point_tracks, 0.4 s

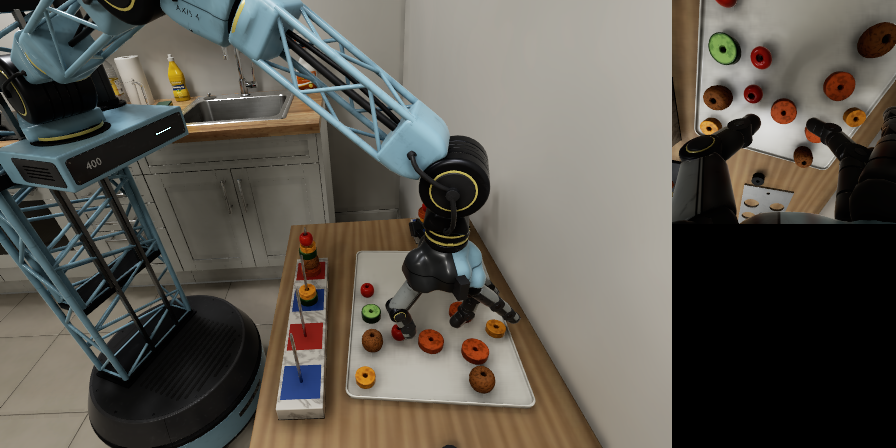R 167 168 594, 6 82 56, 98 -17 13, 62, tips 0 -44 176, 30 124 157, 0 41 178, -30 124 157. Camera 546, -7 -83 -56
0: (440.3, 268.7, 0.526)
1: (410.0, 326.3, 0.588)
2: (455.3, 316.5, 0.599)
3: (0.000, -0.044, 0.176)
4: (0.030, 0.124, 0.157)
5: (0.000, 0.041, 0.178)
6: (-0.030, 0.124, 0.157)

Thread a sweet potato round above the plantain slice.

0: (438.5, 277.9, 0.537)
1: (410.8, 333.3, 0.600)
2: (452.6, 324.0, 0.610)
3: (0.000, -0.041, 0.176)
5: (0.000, 0.038, 0.178)
